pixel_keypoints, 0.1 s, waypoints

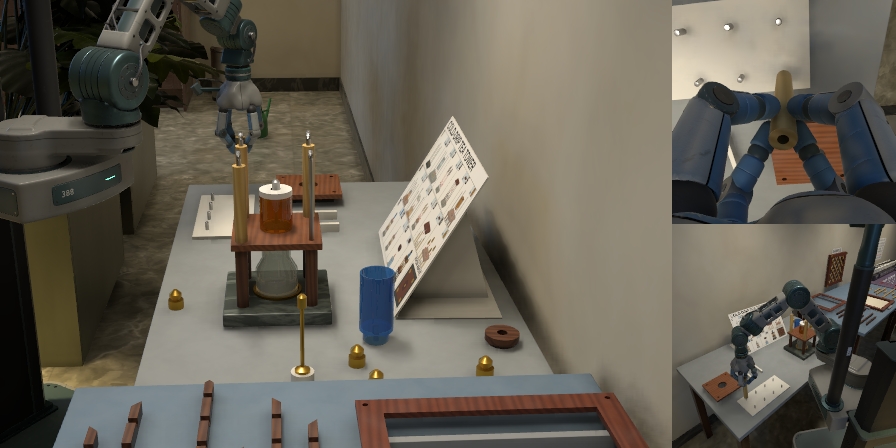R -223 -183 2179, 0 94 35, 73 -24 64, 15, tips 0 -18 156, 17 0 156, 0 16 156, -17 0 156. Base. Camera 1459, 0 -94 -35

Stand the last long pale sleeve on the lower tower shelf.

R402291492401369493407366490t500510495i485500492m500485492r515500492 B500500500
